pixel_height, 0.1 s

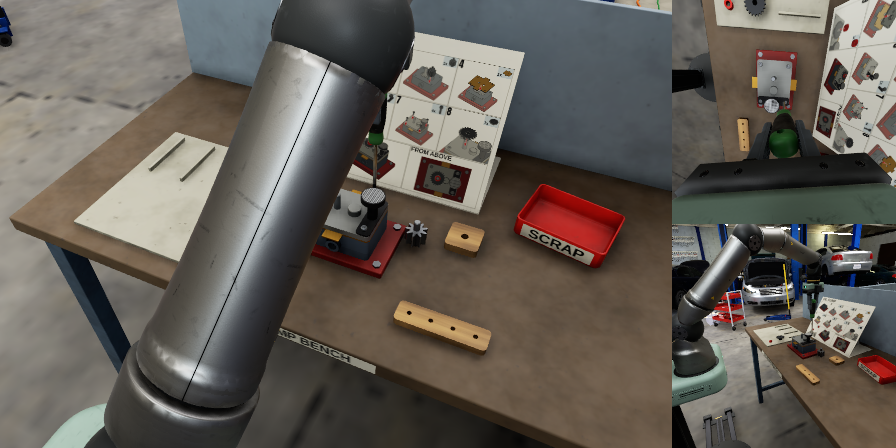R 56 469 725, 0 100 0, 28 0 96, 33. Camera 741, -1 70 71, 100 1 0

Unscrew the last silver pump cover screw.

R382111265500555500467
